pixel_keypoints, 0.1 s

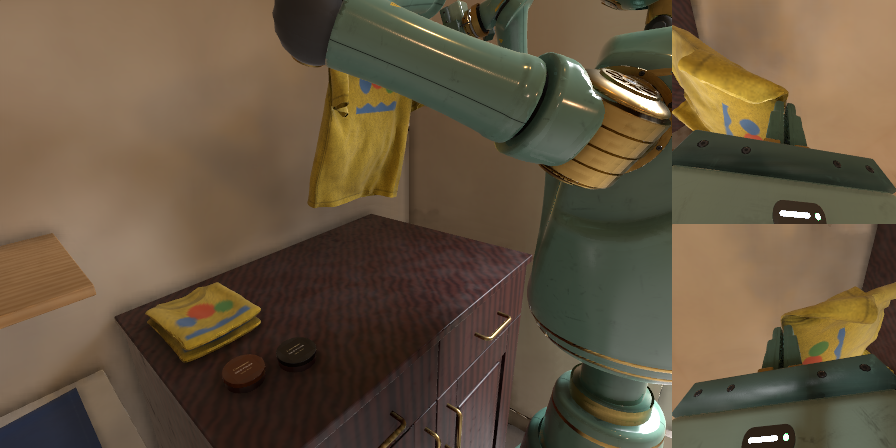R 211 -427 940, -73 13 67, 31 94 15, 3. L 17 -353 773, -53 6 84, -25 -96 -9, 4. Base. Camera 487, -6 -94 -35

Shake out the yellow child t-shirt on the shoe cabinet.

R622230529576255527580273528 L537226539500258534504278534 B500500500
